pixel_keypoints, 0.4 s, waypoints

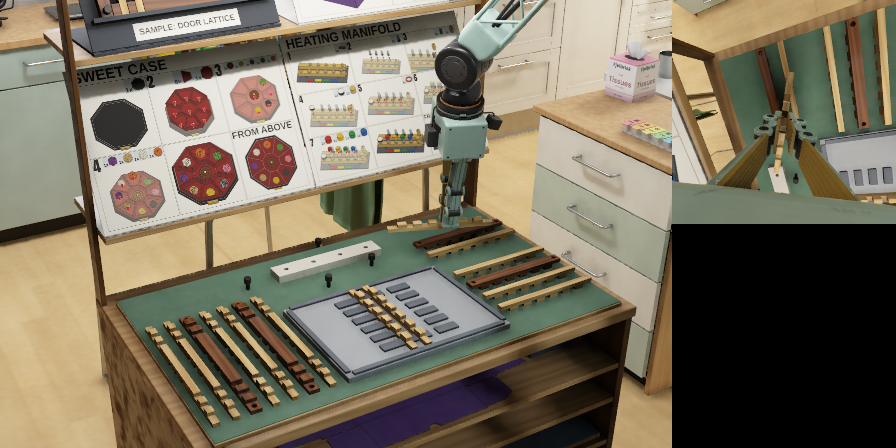R 229 -19 1937, -1 82 58, 14 57 -81, 11. Base. Camera 950, 0 -89 -45

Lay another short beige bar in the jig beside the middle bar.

R601440453601517449598525453 B500500500
